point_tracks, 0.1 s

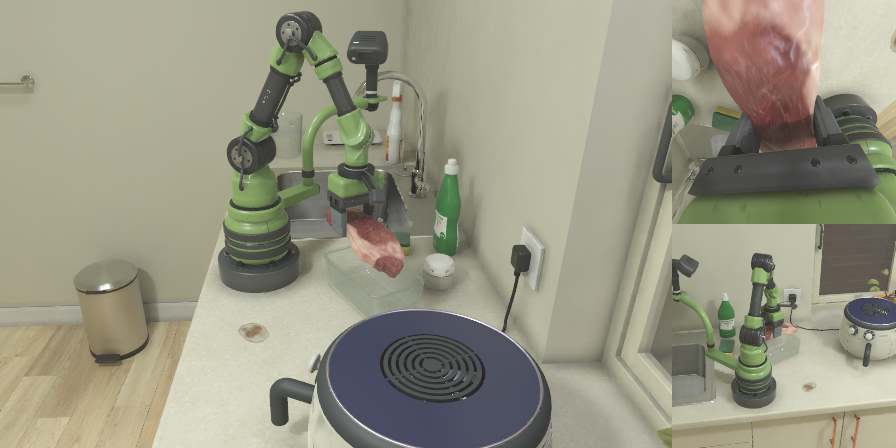R 37 -1 1065, 0 90 43, -86 22 -47, 60. Camera 611, 0 -91 -42
0: (355.3, 163.8, 1.014)
1: (371.1, 218.2, 1.084)
2: (336.4, 227.1, 1.046)

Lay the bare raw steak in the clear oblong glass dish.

0: (355.6, 163.5, 1.015)
1: (370.9, 218.2, 1.083)
2: (337.9, 226.6, 1.048)
